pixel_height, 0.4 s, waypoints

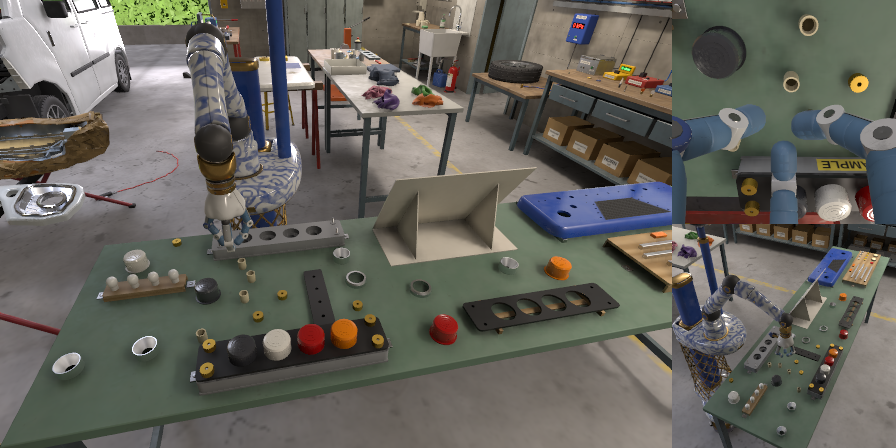R -241 526 680, -1 100 0, 95 1 -31, 18, tips 0 -23 144, 13 7 142, -12 7 142. Base. Camera 700, 1 57 82, 100 -1 0

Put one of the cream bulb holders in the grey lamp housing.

R240273092499500500518t500496503i510506505m489506505
